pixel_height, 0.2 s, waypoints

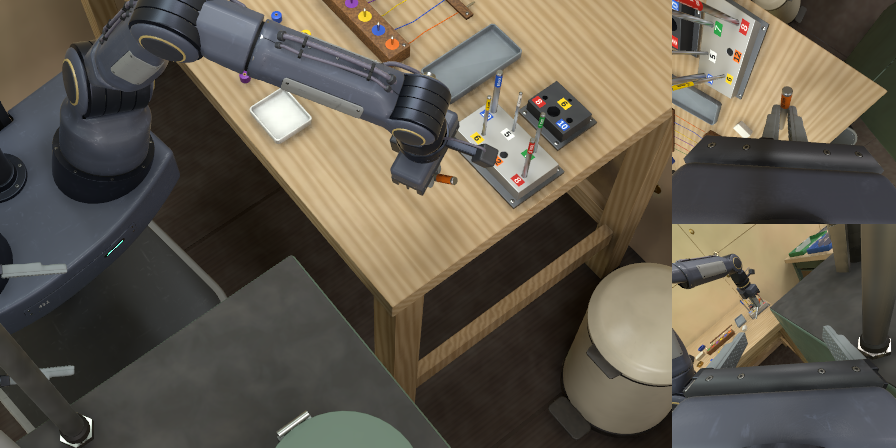R -375 1145 480, 94 28 20, 8 39 -92, 110. L 82 1284 754, 11 98 17, -48 20 -85, 11. Camera 1383, -4 88 47, 100 4 0

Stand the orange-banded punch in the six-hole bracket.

R059319238500500500500 L449154115492490481489
